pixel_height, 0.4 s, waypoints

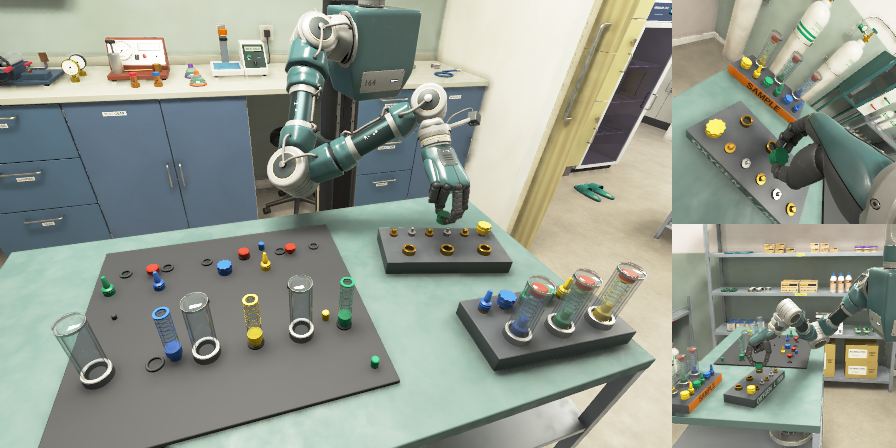R 244 394 626, 1 100 -4, 30 -4 -95, 22, tips 15 28 124, 24 64 125, 6 65 125, -10 43 56, -22 42 51. Base. Camera 501, 2 57 82, 100 -4 0

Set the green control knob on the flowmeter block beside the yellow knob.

R451215085500496500485t502516496i499492498m500492497r500500500l501500500 B500500500
